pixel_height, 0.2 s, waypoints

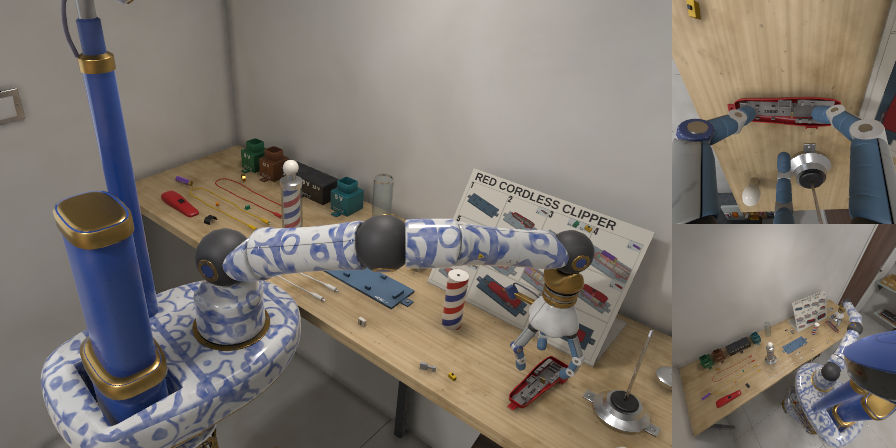R 411 800 830, 1 100 0, 97 -1 24, 72, tips 0 -45 147, 38 22 147, -38 22 147. Base. Camera 872, 1 52 86, 100 -1 0

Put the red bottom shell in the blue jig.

R542359072500500500501t500500500i500500500m500500500 B500500500
